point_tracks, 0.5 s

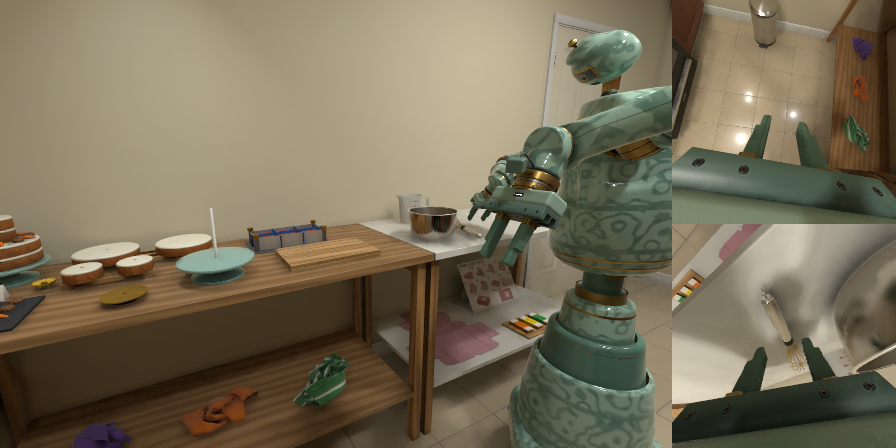R 597 -27 1324, -11 66 74, -99 -4 -11, 50. L 285 54 550, -46 89 1, -36 -20 91, 36. Base. Camera 1222, -3 -97 -22
0: (489.3, 195.9, 1.236)
1: (483.6, 216.9, 1.328)
2: (468.1, 216.2, 1.320)
10: (528.8, 193.1, 0.549)
11: (484.2, 249.2, 0.576)
12: (510.6, 258.4, 0.525)
base: (0.000, 0.000, 0.000)

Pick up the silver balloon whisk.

0: (491.4, 205.8, 1.221)
1: (484.3, 223.1, 1.324)
2: (469.4, 224.3, 1.312)
10: (529.0, 193.1, 0.549)
11: (484.2, 249.2, 0.575)
12: (510.7, 258.4, 0.525)
